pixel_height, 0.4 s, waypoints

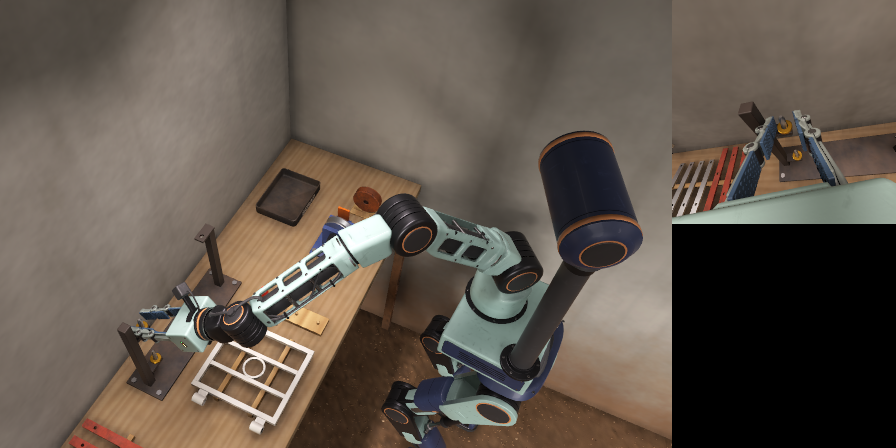R -364 1160 638, -81 52 28, 33 1 94, 34. Camera 1387, 3 79 62, 100 -3 0

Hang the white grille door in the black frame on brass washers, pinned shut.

R143323226500500499505
